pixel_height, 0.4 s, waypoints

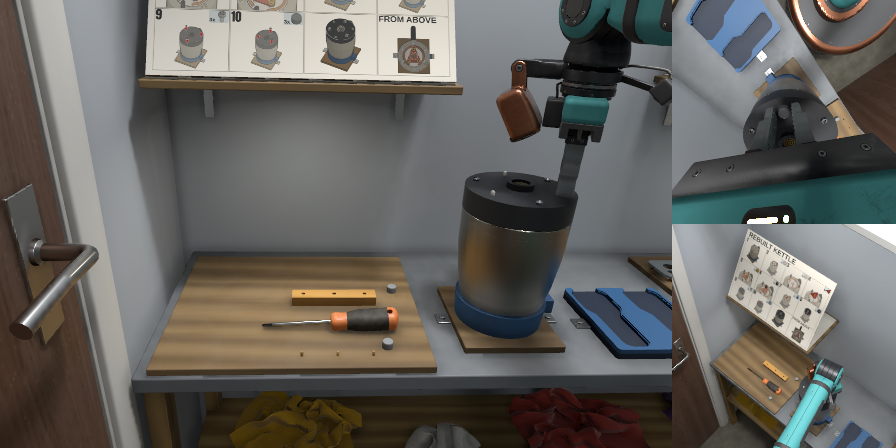R 321 209 625, 0 100 0, -41 0 -91, 22. Base. Camera 451, 1 41 91, 100 -3 0

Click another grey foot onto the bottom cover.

R559171263500499501500 B499500500
